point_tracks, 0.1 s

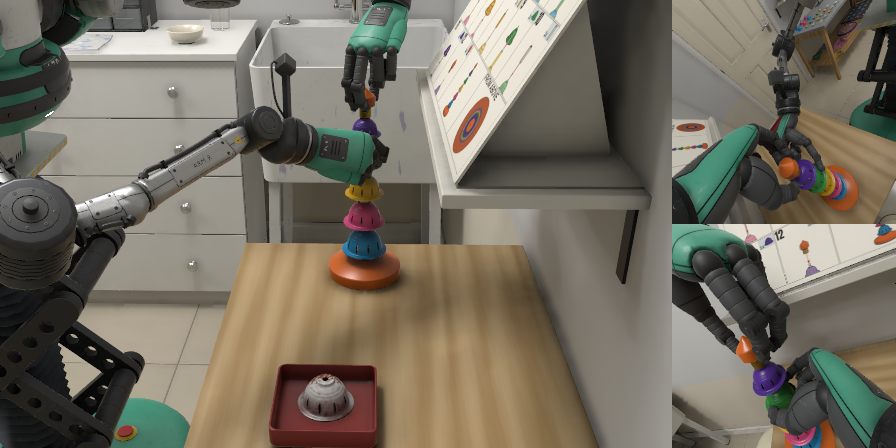R 43 -103 1183, 26 12 96, 95 12 -27, 23, tips 16 20 124, 15 71 125, 7 45 62, -10 43 56, -22 42 51. L 46 -190 1147, 3 89 46, 44 -42 79, 36, tips 15 -21 125, 24 -72 125, 6 -72 125, -10 -40 65, -21 -39 59. Base. Camera 653, -1 -89 -45
0: (343.6, 138.5, 1.068)
1: (349.7, 155.0, 1.189)
2: (376.2, 157.6, 1.178)
3: (0.016, 0.020, 0.124)
4: (0.015, 0.071, 0.125)
5: (0.007, 0.045, 0.062)
6: (-0.010, 0.043, 0.056)
7: (-0.022, 0.042, 0.051)
10: (365.1, 15.7, 1.092)
11: (373.3, 91.3, 1.169)
12: (357.9, 102.2, 1.124)
13: (0.015, -0.021, 0.125)
14: (0.024, -0.072, 0.125)
15: (0.006, -0.072, 0.125)
16: (-0.010, -0.040, 0.065)
17: (-0.021, -0.039, 0.059)
base: (0.000, 0.000, 0.000)

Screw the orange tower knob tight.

0: (343.7, 141.8, 1.071)
1: (354.1, 158.9, 1.190)
2: (371.3, 160.8, 1.182)
3: (0.013, 0.040, 0.119)
4: (0.018, 0.051, 0.120)
5: (0.007, 0.044, 0.063)
6: (-0.010, 0.042, 0.056)
7: (-0.021, 0.042, 0.051)
10: (364.8, 15.9, 1.093)
11: (370.9, 91.6, 1.171)
12: (359.3, 102.5, 1.124)
13: (0.016, -0.020, 0.125)
14: (0.024, -0.073, 0.125)
15: (0.006, -0.073, 0.125)
